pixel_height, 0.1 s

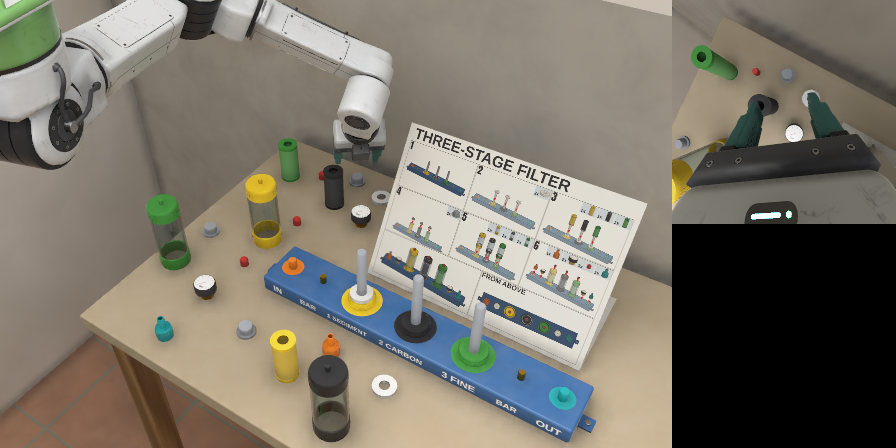R 14 863 1148, -5 86 51, 100 1 8, 64. Base. Camera 1002, -2 68 74, 100 3 0

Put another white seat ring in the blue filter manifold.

R373162103500533499500 B500500500
